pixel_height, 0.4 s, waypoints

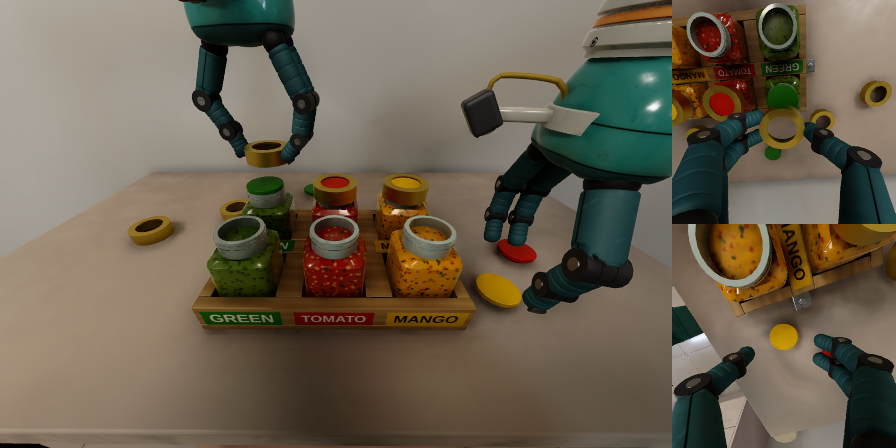R 168 141 150, 1 100 1, 28 -1 96, 65, tips 0 -41 145, 12 41 147, -12 40 147. L -79 70 254, 1 100 -1, -99 1 14, 40, tips 0 28 145, 12 -29 147, -12 -29 146. Base. Head 0 35. Camera 195, 0 57 82, 100 0 0

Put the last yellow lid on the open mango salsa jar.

R519258052500501500501t500500500i500500500m500500500 L264143126500500500486t500467485i500527490m500526491
